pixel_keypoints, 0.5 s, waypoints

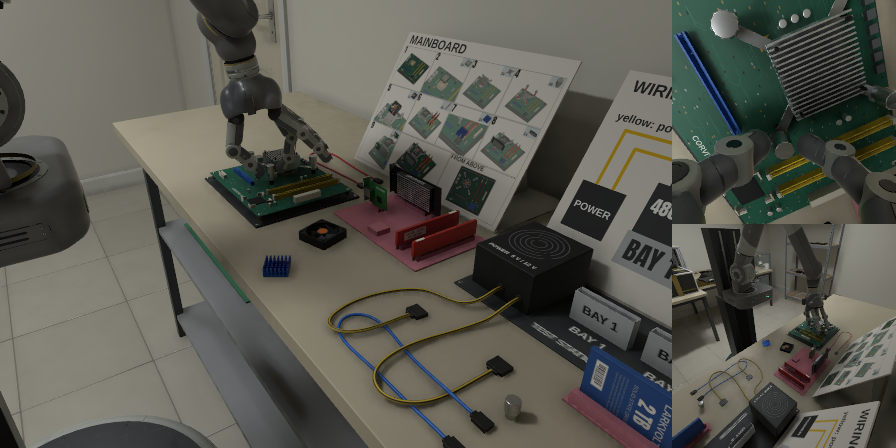R -130 -117 1014, 20 85 48, 97 -23 2, 21, tips 0 -23 175, 30 109 169, 0 21 178, -30 110 168. Camera 434, -2 -88 -47

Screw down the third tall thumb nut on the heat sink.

R418324490429413495437407502t500505500i500512491m500490498r500512491
